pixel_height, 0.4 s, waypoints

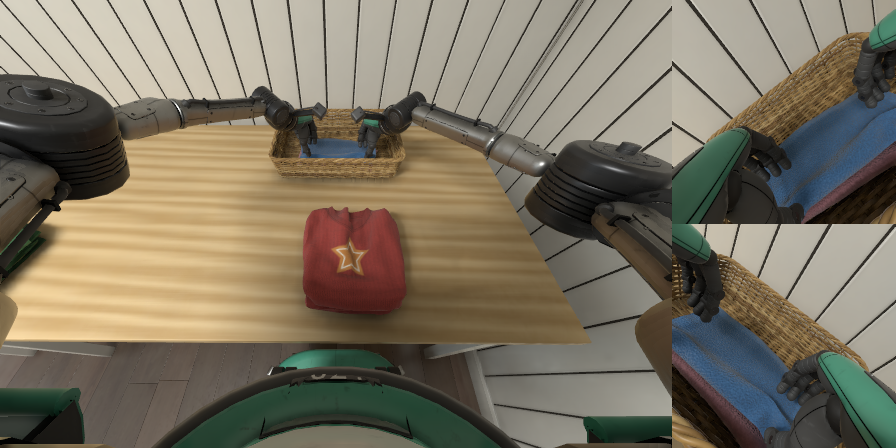R 89 435 586, -15 99 6, -19 -9 98, 39, tips 15 20 124, 21 74 125, 4 74 125, -13 74 121, -27 76 109. L -78 428 592, 15 99 6, -18 9 -98, 39, tips 15 -20 124, 21 -74 125, 4 -74 125, -12 -74 122, -28 -76 109. Base. Head 0 49. Camera 500, 0 82 57, 100 0 0

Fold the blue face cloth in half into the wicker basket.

R365144079501500500502t500499500i500501500m500501500r500501500l500501500 L309142085500500500502t500501500i500500500m500499500r500498500l500499500 B500500500 E500500
